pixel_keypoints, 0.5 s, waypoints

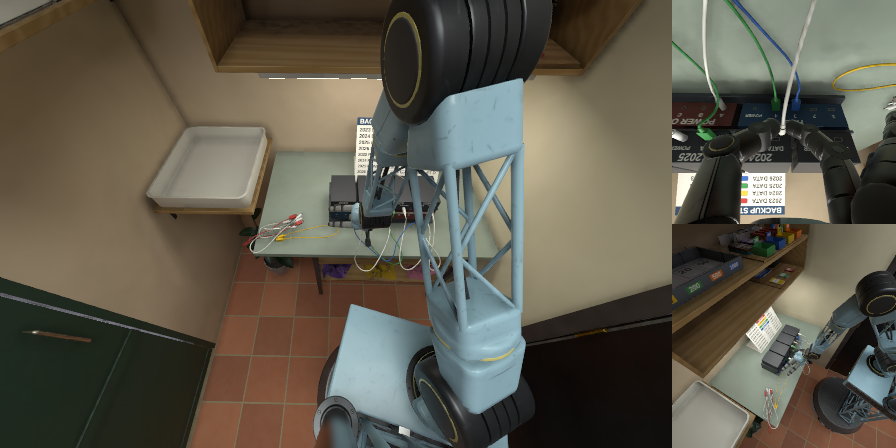R 108 -24 953, -1 1 100, -100 -4 -1, 4, tips 0 -17 175, 30 126 155, 0 11 178, -30 126 155. Base. Camera 898, 0 -55 -83

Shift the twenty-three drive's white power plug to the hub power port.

R545509546539505540537505540t500529484i500500500m500457471r500500500 B500500500
